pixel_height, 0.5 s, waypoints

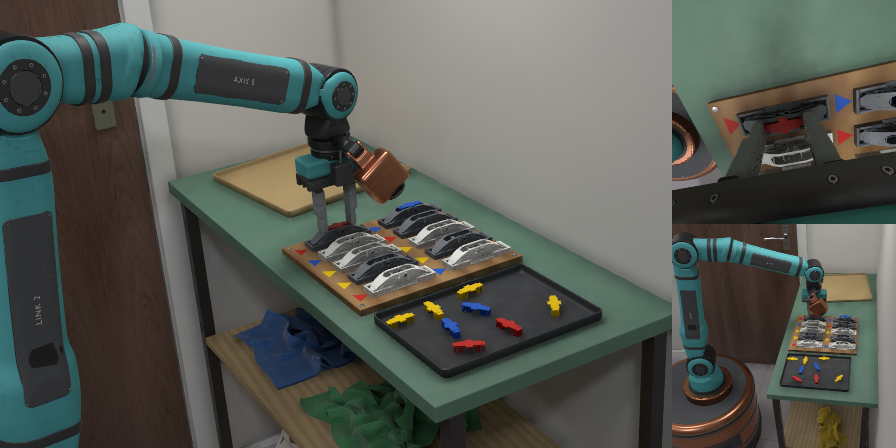R -61 712 1623, 0 100 0, 88 0 48, 43. Camera 761, -4 40 91, 100 9 0

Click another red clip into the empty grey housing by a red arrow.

R337216057500503500515
